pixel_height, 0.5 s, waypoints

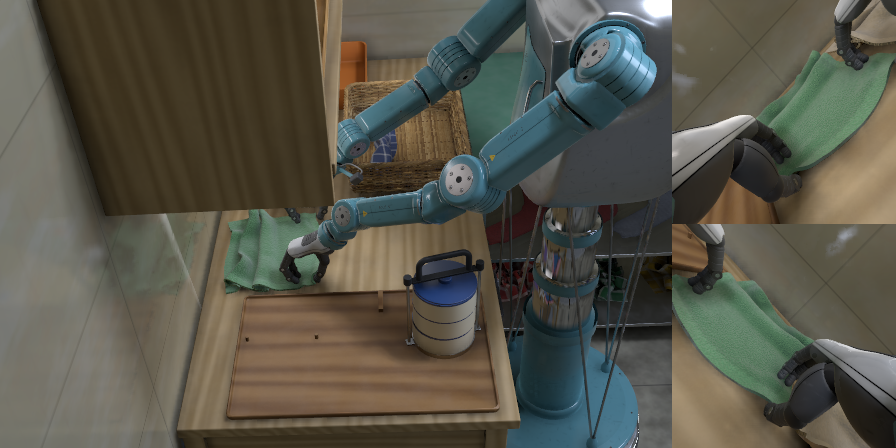R -154 1205 1525, -5 100 -1, -99 -5 -12, 38, tips 15 21 124, 21 74 125, 4 74 125. L -152 1205 1315, -5 100 1, 99 5 -16, 28, tips 16 -27 124, 21 -70 125, 4 -70 125. Base. Camera 1221, -5 63 78, 100 7 0

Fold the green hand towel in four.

R308215013500500500470t501517497i500488498m500492499 L307276013500500500507t500502500i500499500m500498500
